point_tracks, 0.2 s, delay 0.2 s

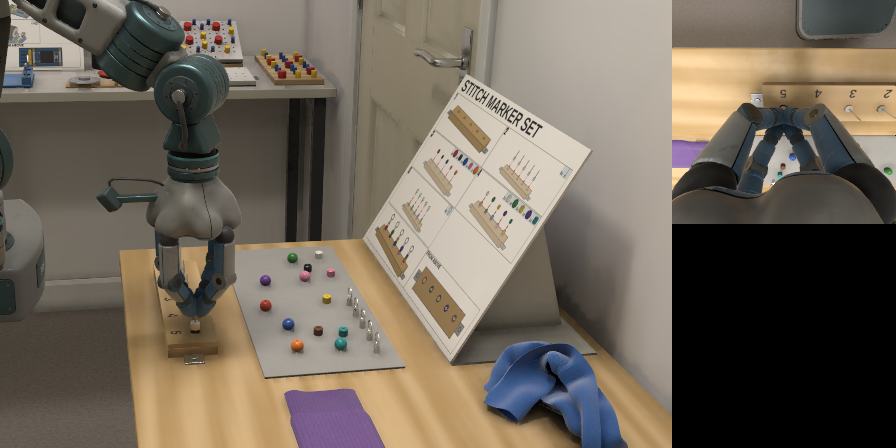R -171 93 1255, -4 94 34, 53 -27 81, 0, tips 0 -8 157, 8 0 158, 0 9 158, -9 0 158. Base. Camera 580, 4 -94 -34
0: (192.7, 206.2, 1.214)
1: (188.5, 302.7, 1.247)
2: (199.0, 297.2, 1.263)
3: (0.000, -0.008, 0.157)
4: (0.008, 0.000, 0.158)
5: (0.000, 0.009, 0.158)
6: (-0.009, 0.000, 0.158)
base: (0.000, 0.000, 0.000)

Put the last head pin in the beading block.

0: (192.9, 212.5, 1.216)
1: (188.7, 308.7, 1.249)
2: (199.2, 303.2, 1.265)
3: (0.000, -0.003, 0.155)
4: (-0.001, 0.000, 0.153)
5: (0.000, -0.001, 0.153)
6: (0.000, 0.000, 0.153)
